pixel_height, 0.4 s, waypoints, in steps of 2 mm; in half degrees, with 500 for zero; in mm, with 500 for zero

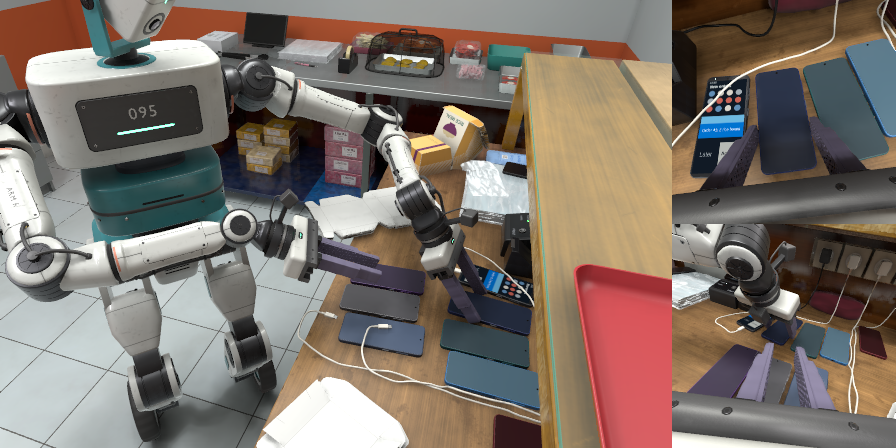R 76 563 651, 93 36 2, 2 0 -100, 30. L 295 665 665, 54 81 -23, -40 0 -92, 73. Camera 1452, 1 58 82, 100 -1 0

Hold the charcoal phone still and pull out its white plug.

R371267445500500500500 L475300395500500500515
